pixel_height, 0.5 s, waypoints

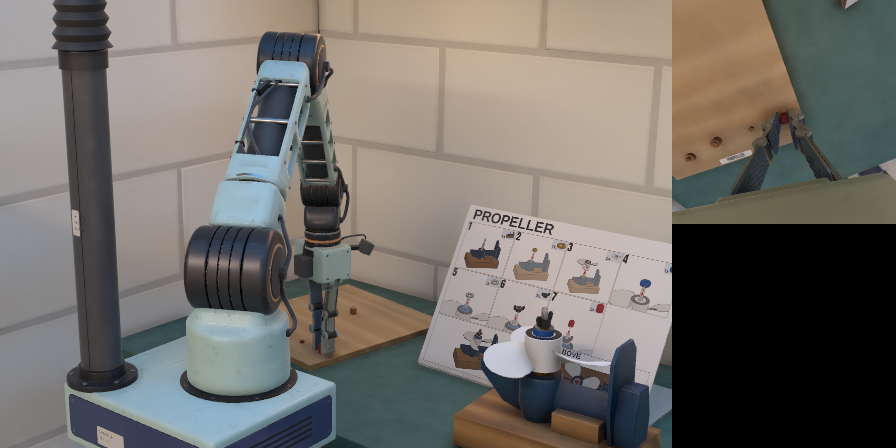R -22 708 1804, 1 100 0, 55 -1 -83, 16. Base. Camera 744, 0 26 96, 100 0 0

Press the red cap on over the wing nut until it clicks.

R334311096499501501493 B500500500
